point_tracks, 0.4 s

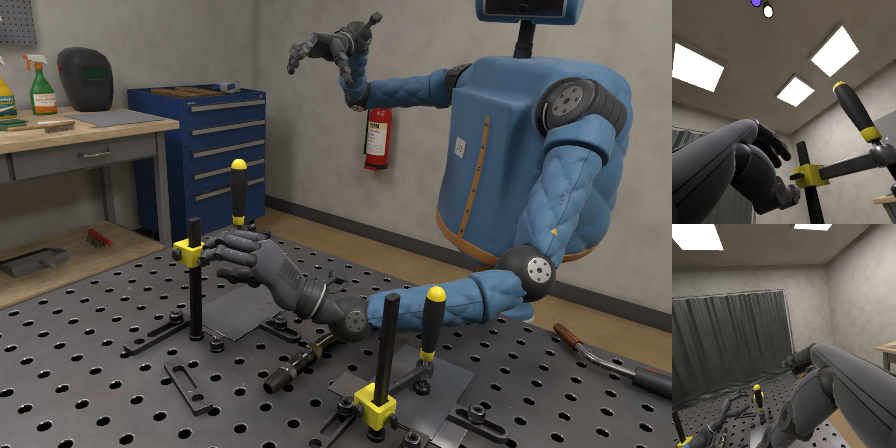R -27 -333 1037, 2 85 -53, -88 -24 -41, 96, tips 17 -13 122, 29 106 123, 6 107 125, -18 107 121. L -179 55 744, -95 2 30, 20 79 58, 34, tips 17 -21 124, 26 -71 125, 6 -72 125, -15 -72 121. Camera 494, 6 -93 -37
0: (322.1, 32.2, 1.101)
1: (346.1, 77.5, 1.061)
2: (297.9, 57.6, 1.013)
3: (0.017, -0.013, 0.122)
4: (0.029, 0.106, 0.123)
5: (0.006, 0.107, 0.125)
6: (-0.018, 0.107, 0.121)
10: (291.1, 259.3, 0.707)
11: (224.7, 271.8, 0.759)
12: (212.8, 245.7, 0.728)
13: (0.017, -0.021, 0.124)
14: (0.026, -0.071, 0.125)
15: (0.006, -0.072, 0.125)
16: (-0.015, -0.072, 0.121)

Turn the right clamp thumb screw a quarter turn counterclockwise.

0: (322.2, 32.2, 1.101)
1: (346.2, 77.5, 1.061)
2: (298.0, 57.5, 1.013)
10: (281.9, 267.8, 0.708)
11: (217.1, 269.1, 0.763)
12: (209.7, 247.5, 0.740)
13: (0.017, -0.026, 0.124)
14: (0.025, -0.065, 0.125)
15: (0.006, -0.066, 0.124)
16: (-0.014, -0.065, 0.121)
